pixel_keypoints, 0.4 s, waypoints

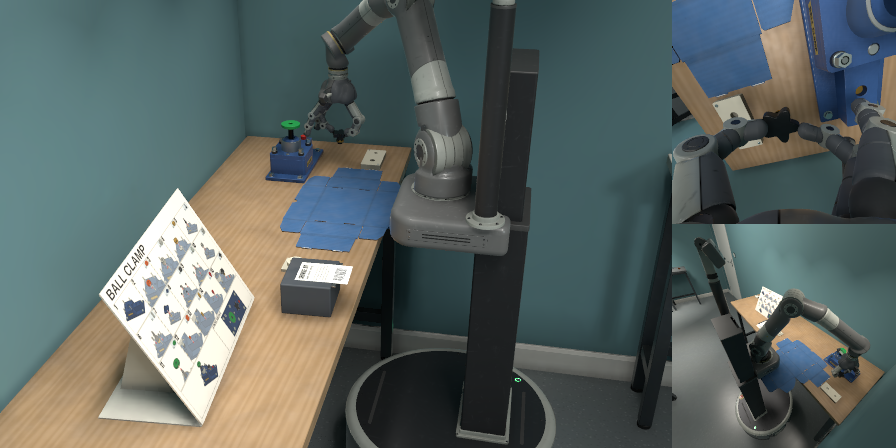R 9 -279 2433, 1 89 45, -85 -23 47, 37, tips 0 -32 159, 30 96 176, 0 28 159, -30 97 175. Base. Camera 953, -1 -89 -45

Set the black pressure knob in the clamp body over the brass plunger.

R470300507477357508466354505t500511496i500499500m500487495r500499500 B500500500
